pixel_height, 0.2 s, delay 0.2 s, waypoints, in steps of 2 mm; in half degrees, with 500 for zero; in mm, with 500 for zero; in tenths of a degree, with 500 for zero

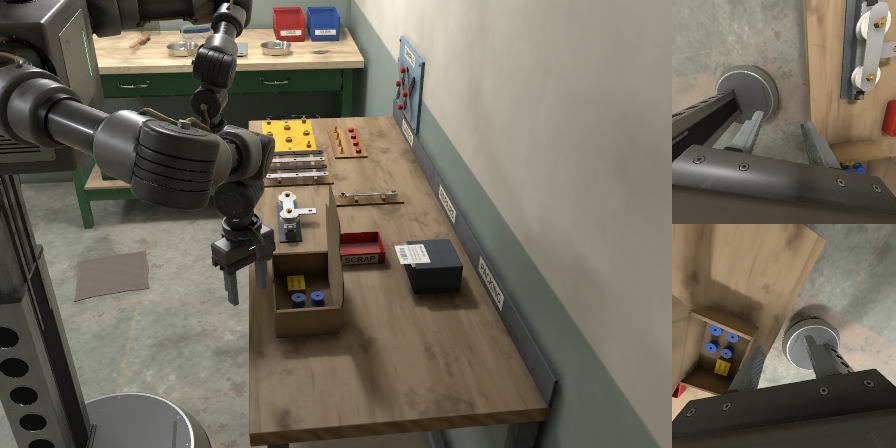R -158 717 943, 0 100 0, -69 0 -72, 56. L -289 716 1394, -1 100 0, 97 1 -25, 56. Base. Camera 1742, 1 52 86, 100 -1 0

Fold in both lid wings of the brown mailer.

R278278523499399498469 L251179518513600489469 B500500499
